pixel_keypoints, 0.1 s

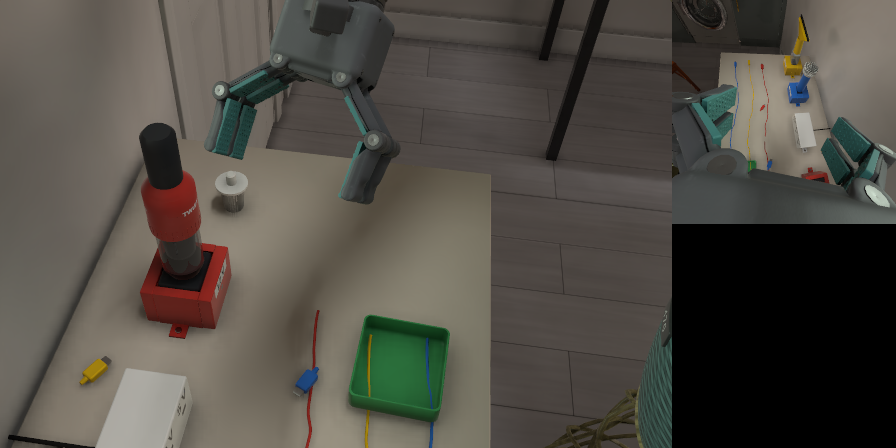R -40 -38 605, -32 94 8, -89 -33 33, 112. Camera 1663, 2 -67 -74

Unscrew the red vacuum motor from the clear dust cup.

R456203535484443564359370563
